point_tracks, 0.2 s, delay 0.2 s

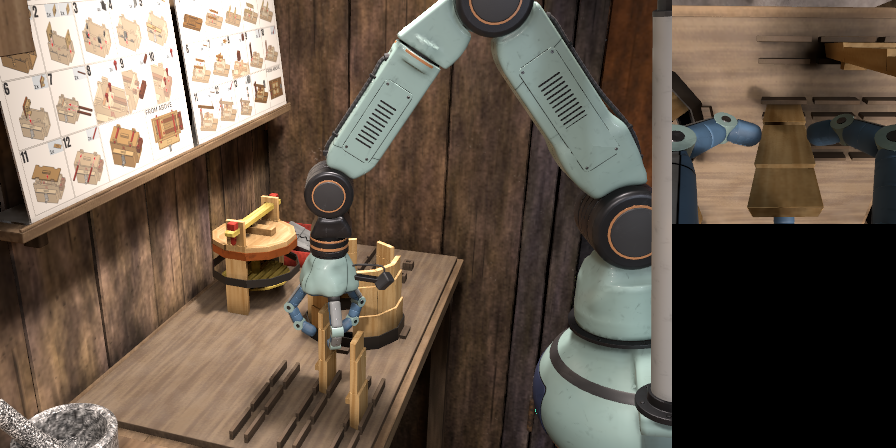R -12 183 1124, -1 94 35, -75 22 -62, 43, tips 0 -30 132, 26 15 133, -25 15 132. Base. Camera 675, 0 -94 -35
0: (328.0, 268.6, 1.082)
1: (342.3, 330.5, 1.144)
2: (312.7, 343.2, 1.105)
3: (0.000, -0.030, 0.132)
4: (0.026, 0.015, 0.133)
5: (-0.025, 0.015, 0.132)
base: (0.000, 0.000, 0.000)

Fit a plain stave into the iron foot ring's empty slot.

0: (328.2, 271.3, 1.084)
1: (335.6, 335.9, 1.136)
2: (320.1, 342.6, 1.115)
3: (0.000, -0.014, 0.132)
4: (0.011, 0.006, 0.132)
5: (-0.011, 0.006, 0.133)
